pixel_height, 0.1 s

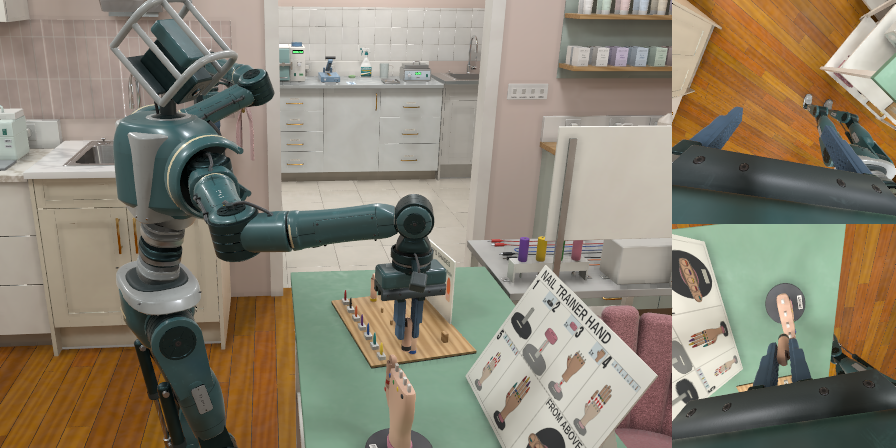R 128 550 1009, -1 100 3, -97 0 -24, 16. L -398 425 2098, 0 100 0, 49 0 -87, 110. Base. Camera 801, 0 33 94, 100 -1 0

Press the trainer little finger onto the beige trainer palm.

R410339253499500500485 B500500500
